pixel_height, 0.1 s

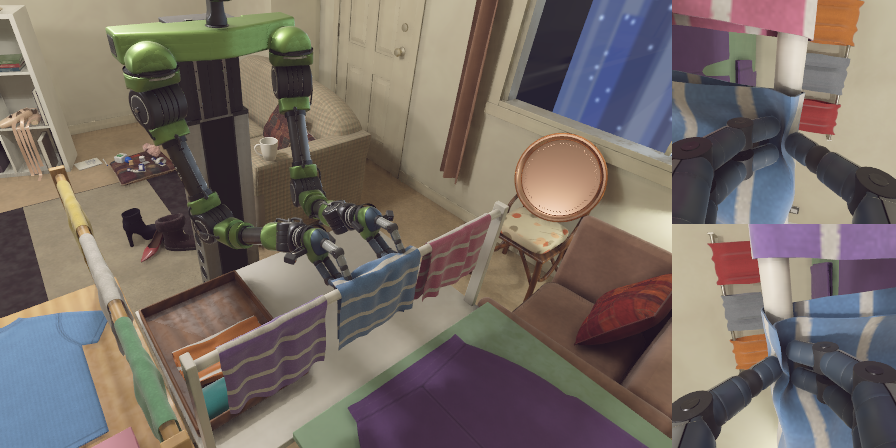R 52 641 669, 59 14 -79, -8 99 11, 3, tips 0 -9 143, 12 10 145, -12 12 145. L 180 640 765, 59 14 -79, 8 -99 -11, 3, tips 0 9 142, 12 -12 145, -12 -11 145. Base. Camera 1004, 3 59 80, 100 -5 0

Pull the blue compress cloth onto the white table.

R344276364500500500497t500502499i500497499m500498499 L397250364500500500497t500498500i500502500m500502500 B500500500
